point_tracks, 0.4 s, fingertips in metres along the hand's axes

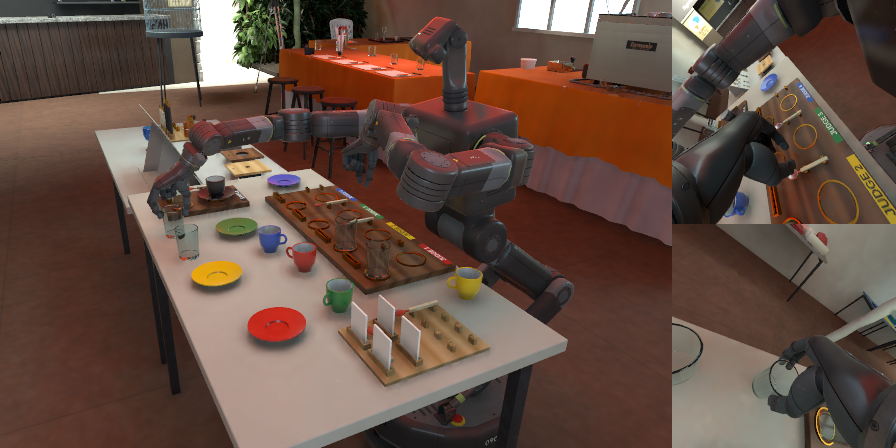R -441 -32 1426, -2 91 41, -98 7 -20, 49, tips 15 14 124, 24 78 125, 6 78 125, -10 40 58, -21 40 53. L 73 -118 1425, -1 92 40, 49 36 -80, 8, tips 15 -31 124, 15 -63 126, 6 -44 74, -10 -40 66, -21 -39 59. Base. Camera 622, 1 -91 -40
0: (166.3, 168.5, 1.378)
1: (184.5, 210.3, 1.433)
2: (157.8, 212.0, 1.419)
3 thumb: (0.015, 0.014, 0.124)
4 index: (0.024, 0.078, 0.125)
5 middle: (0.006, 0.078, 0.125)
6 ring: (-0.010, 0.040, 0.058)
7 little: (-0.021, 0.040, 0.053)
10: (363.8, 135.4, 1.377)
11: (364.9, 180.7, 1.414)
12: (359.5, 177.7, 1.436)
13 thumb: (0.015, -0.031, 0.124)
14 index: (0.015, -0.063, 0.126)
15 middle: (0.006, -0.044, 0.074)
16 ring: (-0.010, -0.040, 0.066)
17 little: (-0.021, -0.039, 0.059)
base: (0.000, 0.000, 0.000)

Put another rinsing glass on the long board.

0: (174.8, 158.1, 1.378)
1: (189.9, 200.2, 1.433)
2: (169.2, 201.8, 1.420)
3 thumb: (0.015, 0.026, 0.122)
4 index: (0.023, 0.071, 0.125)
5 middle: (0.006, 0.072, 0.123)
6 ring: (-0.010, 0.041, 0.057)
7 little: (-0.021, 0.040, 0.052)
10: (363.7, 135.4, 1.377)
11: (364.8, 180.7, 1.414)
12: (359.4, 177.7, 1.436)
13 thumb: (0.016, -0.031, 0.124)
16 ring: (-0.010, -0.041, 0.065)
17 little: (-0.021, -0.040, 0.059)
